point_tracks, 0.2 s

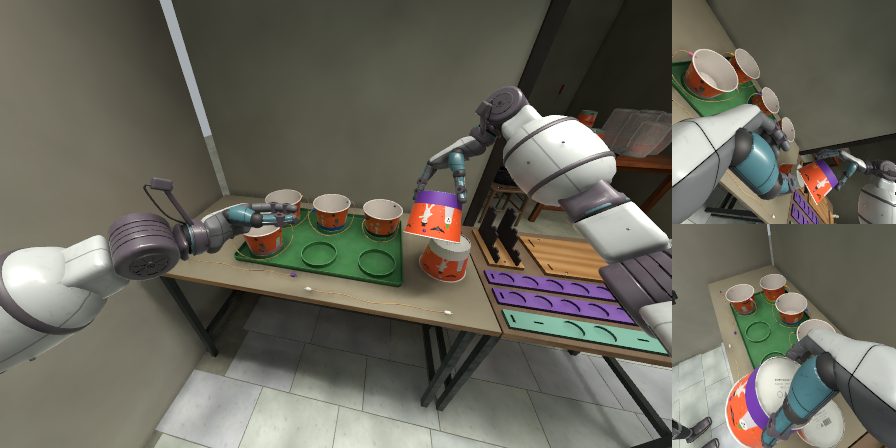R 292 -80 639, -20 98 4, -53 -14 83, 115, tips 21 -10 153, 30 125 155, 6 126 155. L -105 -17 500, 99 -3 14, 14 22 -97, 40, tips 21 -28 153, 33 -88 154, 9 -88 154. Base. Head 0 35. Camera 1416, 0 -82 -57
0: (446.3, 153.4, 0.635)
1: (461.1, 196.0, 0.583)
2: (417.5, 194.3, 0.696)
3: (0.021, -0.010, 0.153)
4: (0.030, 0.125, 0.155)
5: (0.006, 0.126, 0.155)
10: (231.1, 216.8, 0.483)
11: (287.0, 218.2, 0.470)
12: (288.7, 213.1, 0.529)
13: (0.021, -0.028, 0.153)
14: (0.033, -0.088, 0.154)
15: (0.009, -0.088, 0.154)
base: (0.000, 0.000, 0.000)
head: (0.002, 0.610)

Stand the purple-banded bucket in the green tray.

0: (442.6, 156.8, 0.634)
1: (442.4, 192.7, 0.567)
2: (411.1, 194.9, 0.679)
3: (0.021, -0.002, 0.155)
4: (0.029, 0.117, 0.157)
5: (0.006, 0.123, 0.155)
10: (232.7, 216.9, 0.483)
11: (288.5, 218.3, 0.471)
12: (290.0, 213.2, 0.530)
13: (0.021, -0.027, 0.153)
14: (0.033, -0.088, 0.155)
